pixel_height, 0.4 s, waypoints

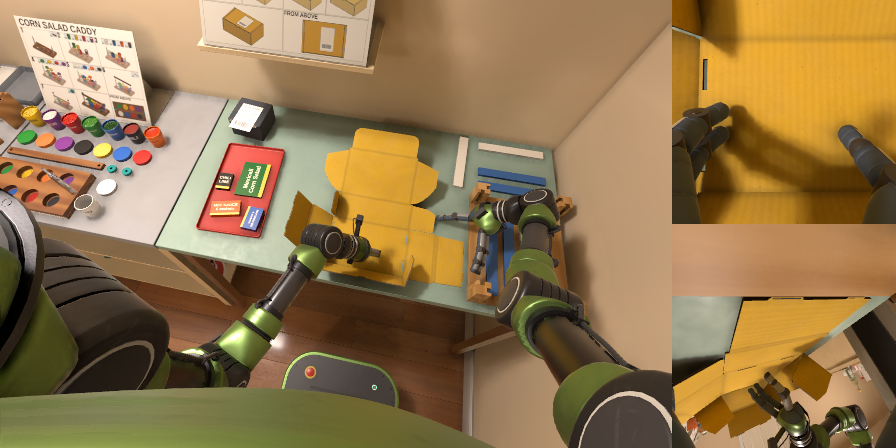R 335 857 379, -63 67 -39, 26 -29 -92, 126, tips 0 -103 127, 12 101 129, -12 101 129. L 56 870 382, 9 90 43, 96 4 -29, 99, tips 0 59 145, 12 -57 147, -12 -58 146. Base. Camera 891, 0 89 46, 100 0 0

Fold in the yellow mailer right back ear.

R448243034500500500499t500500500i500501500m500501499 L354246013499500502498t500498501i500500500m500502501 B500500500
